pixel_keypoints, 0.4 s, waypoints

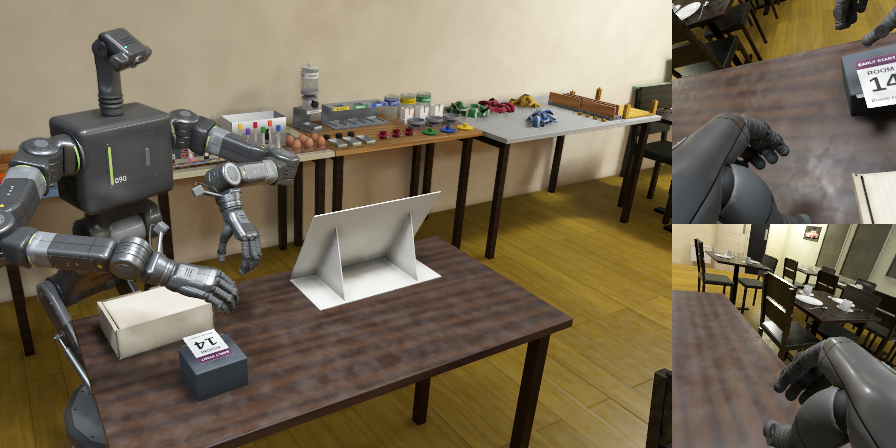R -249 167 1353, 39 65 65, 91 -17 -37, 28, tips 15 25 124, 21 69 125, 4 68 126, -12 70 122, -28 71 109. L -264 101 1561, -24 94 24, -80 -33 49, 61, tips 15 -9 125, 21 -85 126, 4 -85 125, -12 -86 121, -28 -88 109. Base. Camera 885, 3 -92 -40

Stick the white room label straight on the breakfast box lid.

R319583495350631493368611498t500500500i500500500m500500500r500500500l500500500 L406491500384548501409567499t500500500i500500500m500500500r500500500l500500500 B500500500
